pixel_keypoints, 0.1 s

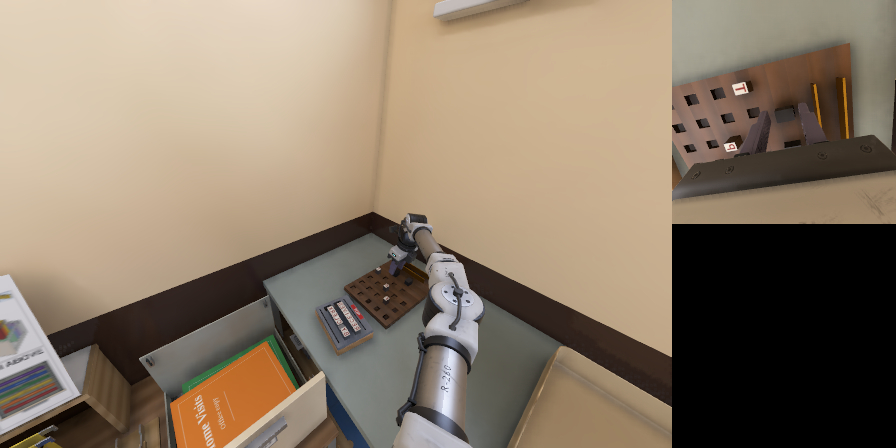R 235 173 874, -11 78 62, 79 -30 53, 40. Base. Camera 1427, 0 -87 -49

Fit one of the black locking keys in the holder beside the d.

R568535504 B500500500
